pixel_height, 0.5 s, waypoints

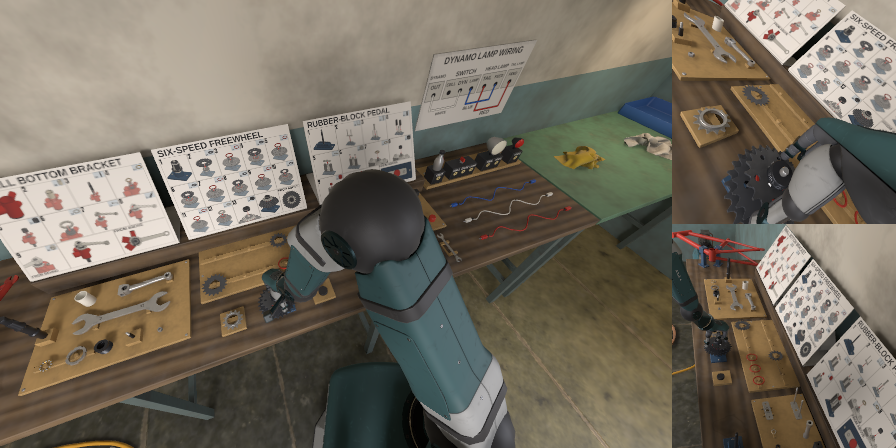R -175 721 334, -9 99 -6, -63 -1 77, 51, tips 15 0 125, 15 87 128, 6 45 63. Base. Camera 796, 0 77 64, 100 0 0

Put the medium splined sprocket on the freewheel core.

R275296065500500500485t500510501i500499500m500500501 B500500500
